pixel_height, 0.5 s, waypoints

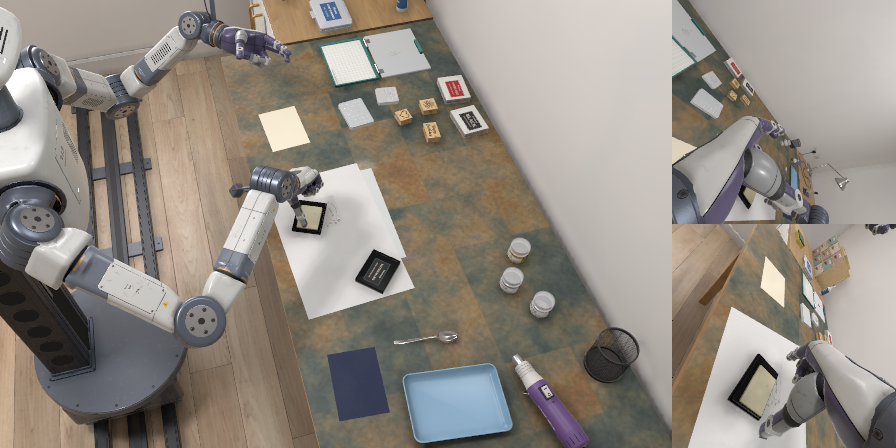R -74 1253 965, 34 94 -5, 13 0 99, 71, tips 15 -12 123, 15 104 124, 6 43 74, -10 40 66, -22 39 60. L -175 1024 1225, 40 -17 -90, -89 -28 -35, 96, tips 15 12 123, 23 -106 124, 6 -106 125, -10 -40 66, -21 -39 60. Base. Camera 1321, 0 81 58, 100 1 0

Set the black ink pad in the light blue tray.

R309214014500503500499t500500501i500501500m500500500r500500499l500500500 L262054297t500500500i500500500m500500500r500500500l501500500
